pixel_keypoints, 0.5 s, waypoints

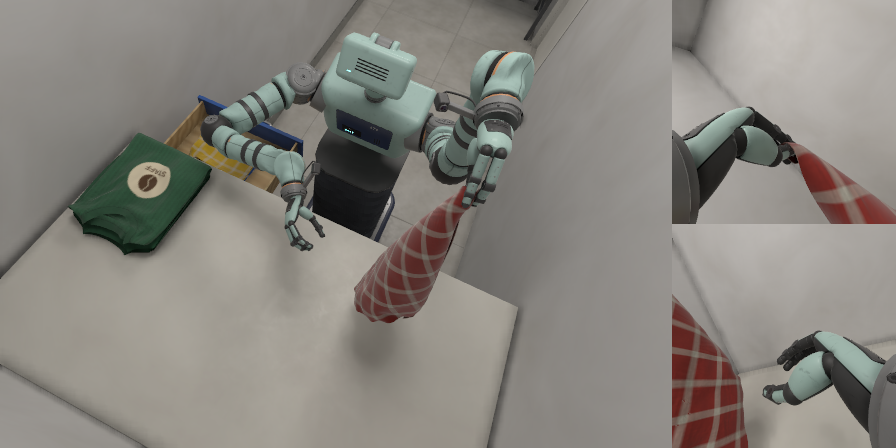R -51 37 888, 66 75 6, -59 57 -58, 34, tips 13 16 105, 18 62 105, 3 62 105. L 182 -33 502, -25 94 23, 9 -21 97, 0, tips 15 -38 103, 18 -44 106, 4 -32 102. Base. Camera 1898, 10 -44 -89

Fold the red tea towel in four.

R445466502485513501472533501t500500500i500500500 L666327496633460495637463494t503469479i496528484m501507495 B500500500
